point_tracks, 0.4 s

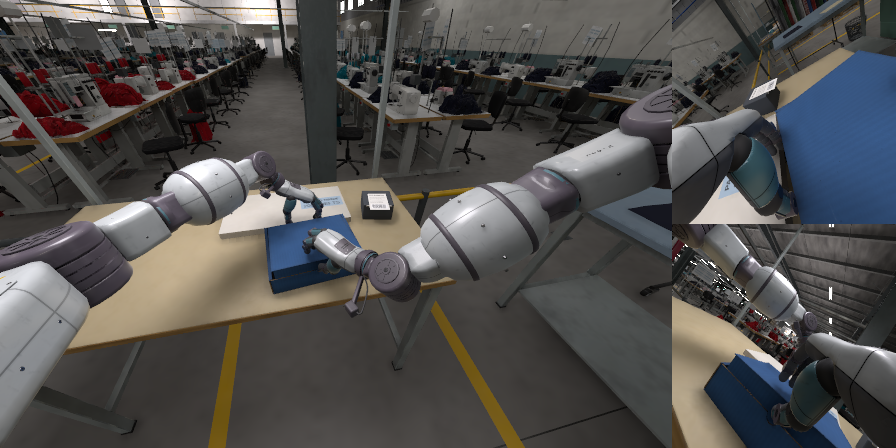R -54 93 626, -41 33 85, -56 -83 6, 40, tips 20 28 153, 30 88 155, 6 88 154. L -120 -13 833, 0 78 63, -93 24 -29, 77, tips 20 -10 153, 29 -108 154, 6 -107 154. Base. Camera 573, 0 -77 -63
0: (332.9, 245.7, 0.524)
1: (321.4, 265.3, 0.624)
2: (309.7, 247.4, 0.628)
3: (0.020, 0.028, 0.153)
4: (0.030, 0.088, 0.155)
5: (0.006, 0.088, 0.154)
10: (299.4, 191.5, 0.757)
11: (289.8, 222.5, 0.819)
12: (315.2, 216.4, 0.847)
13: (0.020, -0.010, 0.153)
14: (0.029, -0.108, 0.154)
15: (0.006, -0.107, 0.154)
base: (0.000, 0.000, 0.000)

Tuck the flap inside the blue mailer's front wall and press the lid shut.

0: (330.8, 242.8, 0.523)
1: (322.4, 266.2, 0.620)
2: (310.1, 249.3, 0.628)
3: (0.018, 0.030, 0.153)
10: (299.5, 191.7, 0.757)
11: (289.6, 222.7, 0.819)
12: (315.5, 216.6, 0.846)
13: (0.021, -0.008, 0.153)
14: (0.030, -0.107, 0.154)
